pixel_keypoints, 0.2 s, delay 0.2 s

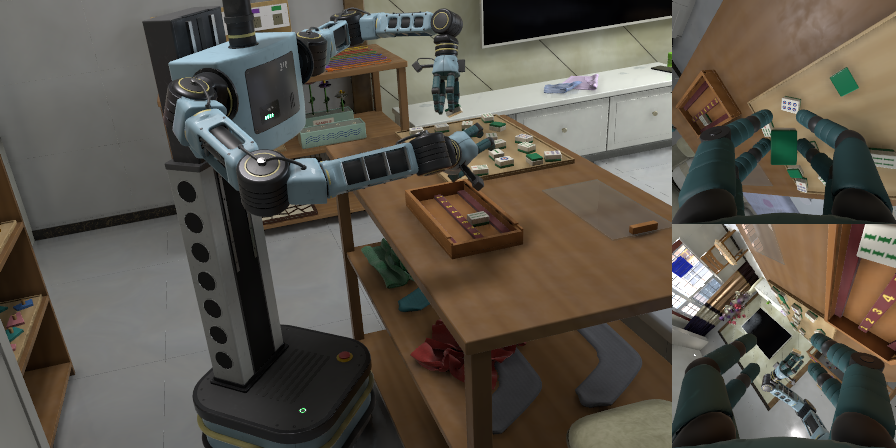R 287 -150 1399, 52 -11 85, -61 64 46, 56, tips 19 -36 131, 19 36 131, -19 35 131, -19 -36 131. L 291 -308 1756, -1 100 3, 35 -2 94, 23, tips 19 20 131, 19 -20 131, -19 -22 132, -19 22 132. Base. Camera 648, -11 -90 -42

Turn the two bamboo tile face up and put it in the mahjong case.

R614391512648369510621408512t500500500i500500500m500500500r500500500 L619282456621348422612340432t500500499i500500500m500505499r500495499 B500500500
